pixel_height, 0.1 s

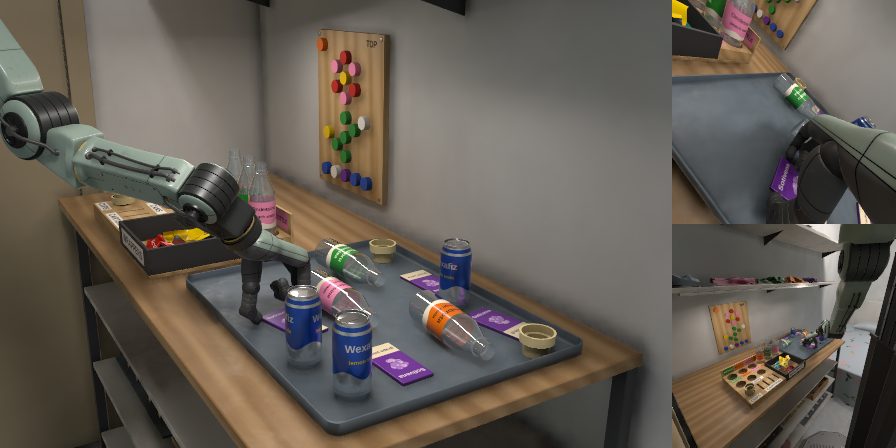R -102 510 1103, 4 100 -4, 72 0 69, 38, tips 20 17 139, 20 96 139, 8 52 90, -13 48 79. Base. Camera 523, 0 31 95, 100 0 0

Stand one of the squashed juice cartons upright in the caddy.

R275316004500500500493t501505492i502495492m500500500r500500500
